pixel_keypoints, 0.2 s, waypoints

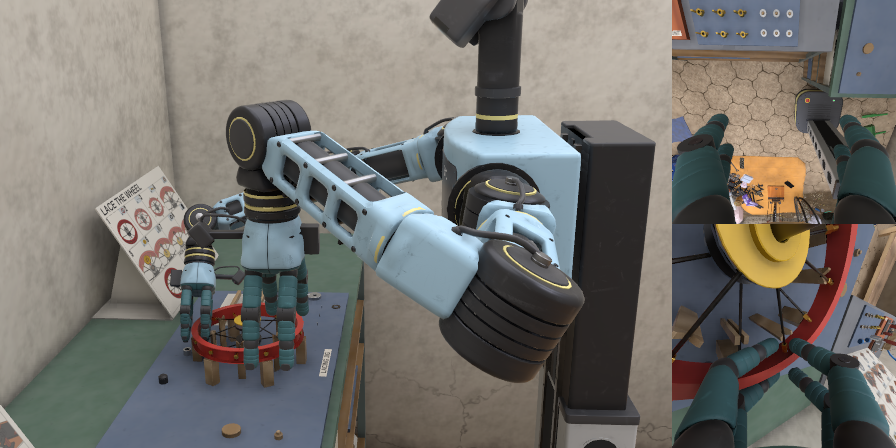R -267 207 1348, 1 94 -34, 13 -34 -93, 10, tips 19 -13 131, 19 13 131, -19 12 131, -19 -13 131. L -64 118 798, 2 95 30, 8 -30 95, 112, tips 19 66 131, 19 -66 131, -19 -66 131, -19 66 131. Base. Camera 683, -2 -95 -30

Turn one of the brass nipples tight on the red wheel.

R363577508360667498359662502t500501500i500496499m500497499r500503499 L437503500 B500500500
